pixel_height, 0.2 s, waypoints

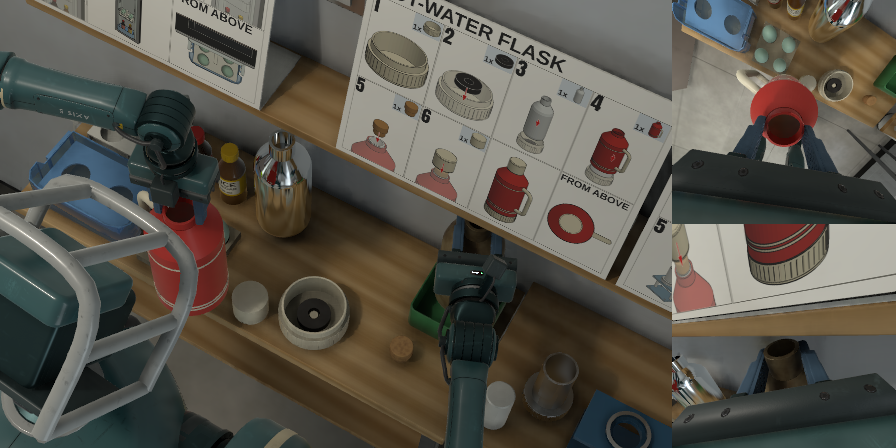R 245 1388 851, 13 8 99, 99 -2 -12, 40. L -182 1332 830, -1 100 0, 96 1 -29, 50. Base. Camera 1665, 2 85 52, 100 -3 0

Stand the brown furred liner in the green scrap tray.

R476231246500501500490 L179208333500500500487
